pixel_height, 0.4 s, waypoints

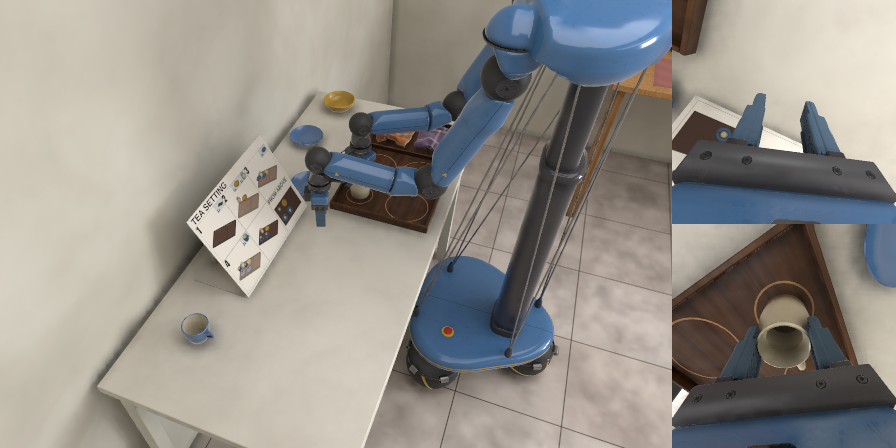R 59 1227 1410, 0 100 0, -77 0 64, 56. L -67 1194 1199, 0 100 0, -2 0 -100, 44. Base. Camera 1306, -1 72 70, 100 2 0

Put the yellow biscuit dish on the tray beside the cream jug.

R359178080500500500528 L320216112500500500500 B500500500
